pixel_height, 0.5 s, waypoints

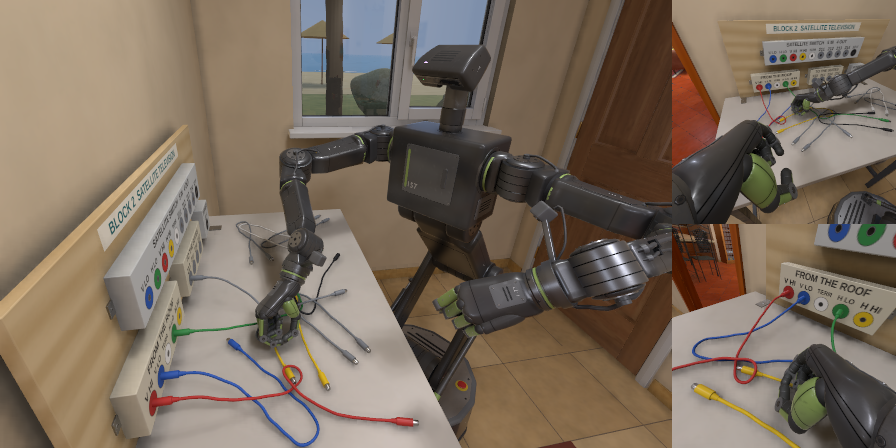R -95 558 525, 24 87 -43, -87 0 -49, 0, tips 18 41 105, 19 52 107, 7 43 72, -10 40 63, -21 40 57. L 217 384 454, -13 82 56, 97 0 23, 10, tips 17 -29 106, 17 -65 107, 6 -43 74, -10 -40 66, -21 -39 60. Base. Camera 574, 1 45 89, 100 -3 0

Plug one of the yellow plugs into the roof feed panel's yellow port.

R282331055500500500509t499488501i499512500m500500502r500500502l500500503 L456307189500500500499t500500500i500500500m500500500r500500500l501500499 B500500500
